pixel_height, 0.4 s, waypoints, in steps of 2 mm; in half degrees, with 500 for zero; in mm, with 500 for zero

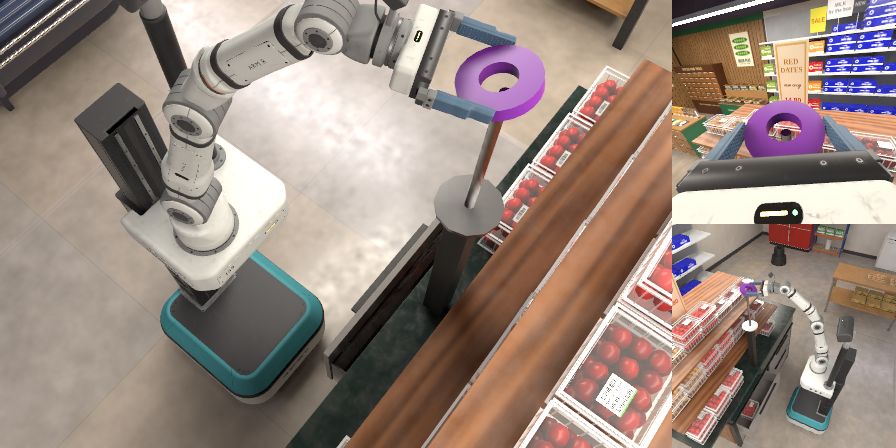R 179 643 522, 93 14 -33, -33 0 -94, 109. Camera 2032, -3 90 45, 100 3 0

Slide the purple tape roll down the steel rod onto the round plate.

R485142624510500527491
